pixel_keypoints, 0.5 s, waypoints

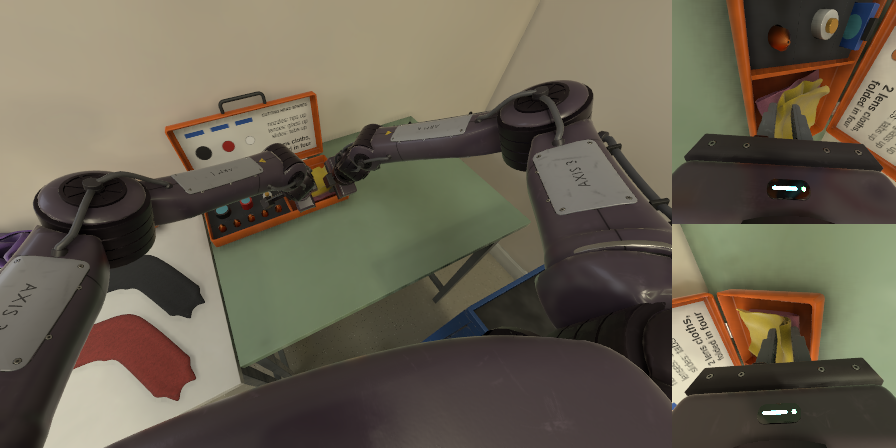R -16 -121 808, -29 11 95, 37 93 1, 20. L -101 -90 786, -5 1 100, -37 -93 -1, 20. Base. Head -16 54. Camera 639, 0 -58 -82

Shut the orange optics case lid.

R523392337508413366513432360 L442426285451435323457456317 B500500500 E500500
